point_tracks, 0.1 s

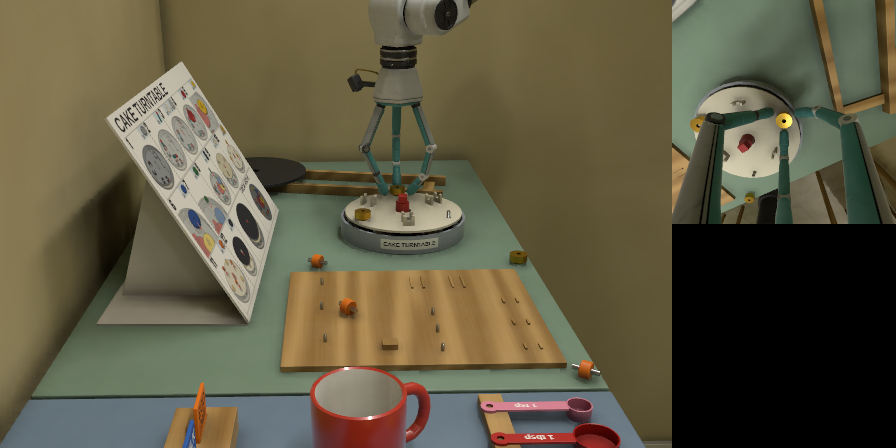R 105 -65 1333, 2 94 34, 88 -18 44, 36, tips 0 -24 200, 21 13 200, -21 12 200. Base. Camera 459, -1 -94 -35
0: (396.9, 115.7, 1.291)
1: (382.4, 187.7, 1.320)
2: (409.9, 182.5, 1.345)
3: (0.000, -0.024, 0.200)
4: (0.021, 0.013, 0.200)
5: (-0.021, 0.012, 0.200)
base: (0.000, 0.000, 0.000)

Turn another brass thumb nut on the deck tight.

0: (396.8, 115.6, 1.291)
1: (382.3, 187.6, 1.320)
2: (409.9, 182.5, 1.345)
4: (0.021, 0.013, 0.199)
5: (-0.021, 0.013, 0.200)
